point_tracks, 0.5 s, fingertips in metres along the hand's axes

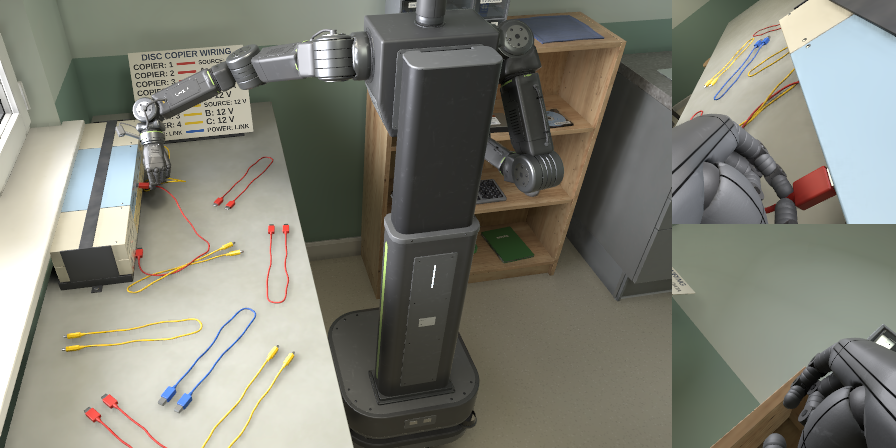R 254 -332 1805, -43 -8 90, -46 -84 -29, 12, tips 14 22 90, 14 57 91, 5 36 62, -8 33 56, -18 33 50. L -490 -96 1597, -11 86 49, -40 -49 77, 0, tips 12 -31 91, 16 -43 92, 6 -38 53, -8 -36 47, -18 -35 43. Base. Camera 1783, 1 -79 -62
0: (442.5, 109.4, 1.697)
1: (421.3, 117.7, 1.810)
2: (416.8, 108.2, 1.800)
3 thumb: (0.014, 0.022, 0.090)
4 index: (0.014, 0.057, 0.091)
5 middle: (0.005, 0.036, 0.062)
6 ring: (-0.008, 0.033, 0.056)
7 little: (-0.018, 0.033, 0.050)
10: (149.8, 145.5, 1.537)
11: (151.2, 185.4, 1.605)
12: (152.4, 188.7, 1.589)
13 thumb: (0.012, -0.031, 0.091)
14 index: (0.016, -0.043, 0.092)
15 middle: (0.006, -0.038, 0.053)
16 ring: (-0.008, -0.036, 0.047)
17 little: (-0.018, -0.035, 0.043)
base: (0.000, 0.000, 0.000)

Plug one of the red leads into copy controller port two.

0: (442.4, 109.4, 1.697)
1: (421.3, 117.8, 1.810)
2: (416.8, 108.1, 1.800)
5 middle: (0.005, 0.036, 0.063)
10: (147.1, 142.4, 1.532)
11: (148.6, 182.6, 1.599)
12: (149.7, 186.0, 1.583)
13 thumb: (0.016, -0.044, 0.083)
14 index: (0.019, -0.030, 0.082)
16 ring: (-0.008, -0.036, 0.048)
17 little: (-0.018, -0.035, 0.044)
